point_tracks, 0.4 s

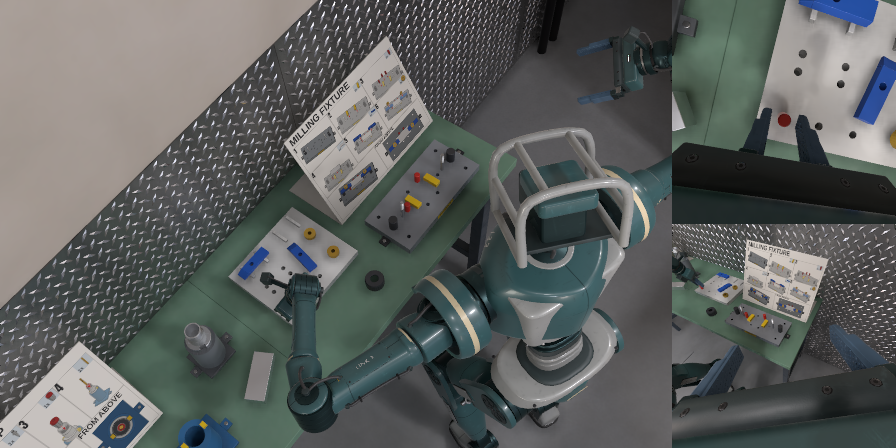R 554 -332 1630, -77 13 63, 7 -96 28, 110. L -113 198 1822, -20 26 94, 59 -73 33, 32. Base. Camera 1721, -11 -48 -87
0: (638.1, 60.4, 1.555)
1: (583.4, 101.1, 1.612)
2: (582.1, 48.8, 1.648)
10: (297.2, 294.0, 1.709)
11: (296.3, 294.4, 1.831)
12: (283.6, 310.3, 1.814)
base: (0.000, 0.000, 0.000)

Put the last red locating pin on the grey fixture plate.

0: (638.0, 60.6, 1.555)
1: (583.4, 101.2, 1.612)
2: (582.1, 48.9, 1.649)
10: (297.4, 294.9, 1.713)
11: (293.6, 298.9, 1.831)
12: (286.8, 307.4, 1.822)
